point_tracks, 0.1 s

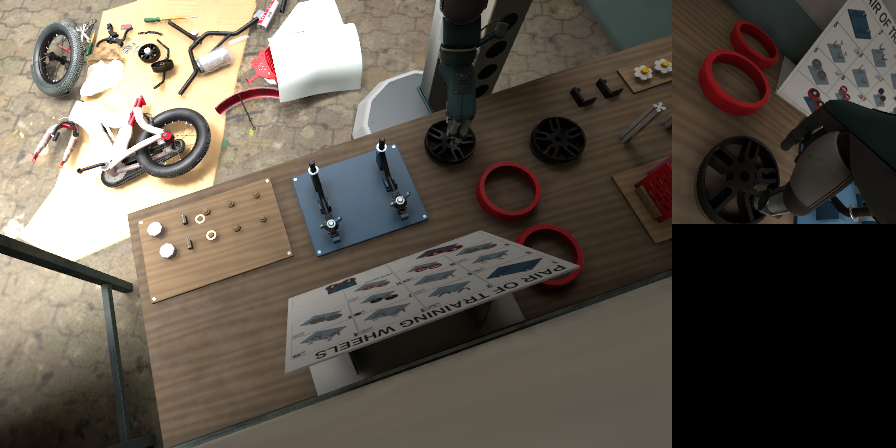R 240 -203 846, 2 34 94, 5 94 -34, 37, tips 15 11 125, 15 83 125, 6 44 75. Base. Camera 825, -7 -34 -94
0: (467.2, 87.3, 0.733)
1: (448.9, 113.5, 0.855)
2: (452.8, 137.0, 0.836)
3: (0.015, 0.011, 0.125)
4: (0.015, 0.083, 0.125)
5: (0.006, 0.044, 0.075)
base: (0.000, 0.000, 0.000)

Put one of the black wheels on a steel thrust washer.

0: (466.2, 88.5, 0.736)
1: (448.2, 114.4, 0.858)
2: (452.1, 137.9, 0.839)
4: (0.015, 0.083, 0.126)
base: (0.000, 0.000, 0.001)
